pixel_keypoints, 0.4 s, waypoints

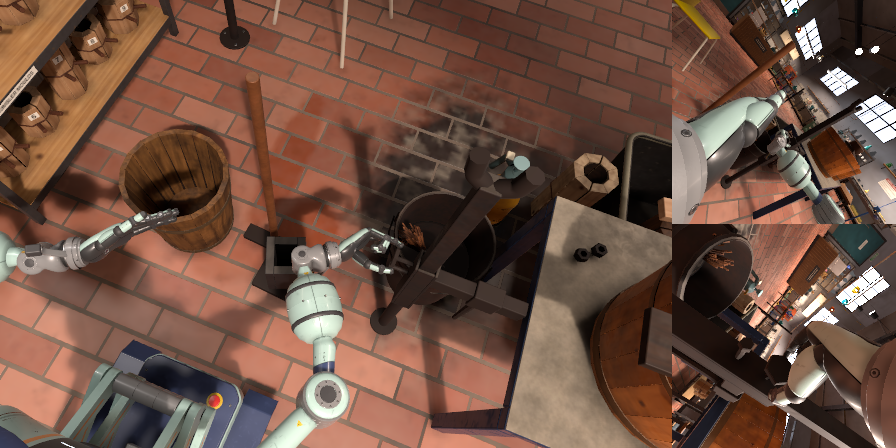R 139 80 1152, 92 36 -12, 38 -81 44, 37, tips 15 11 124, 15 83 126, 6 43 74, -10 40 66. L -370 63 946, 89 44 -13, -45 80 -40, 28, tips 55 -104 75, 26 -140 101, 5 -154 102, -18 -145 97. Camera 1719, 7 -39 -92

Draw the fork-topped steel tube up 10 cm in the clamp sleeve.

R510519500551564501561531500t500500500i500500500m500500499r500500499 L265506500306563499323529501t500500500i501498497m500500500r500500500
